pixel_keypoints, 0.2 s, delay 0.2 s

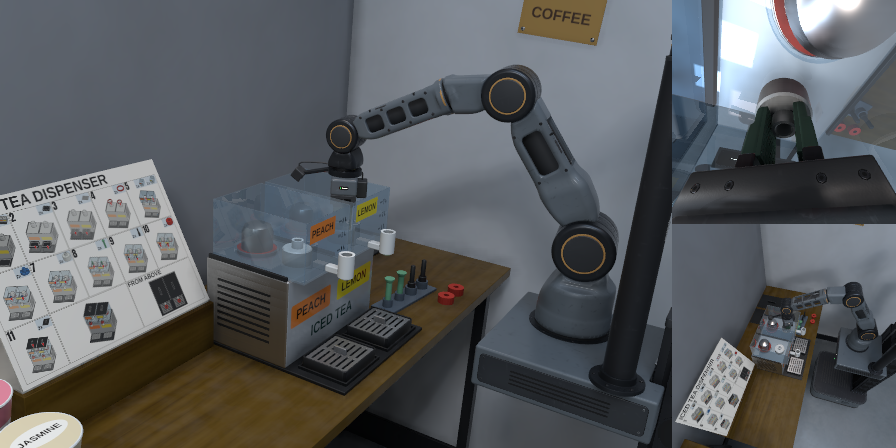R 13 -7 1527, -5 94 33, 4 -33 94, 22. Base. Camera 733, 6 -94 -33

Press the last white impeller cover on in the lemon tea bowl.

R508409499505497495505485502 B500500500
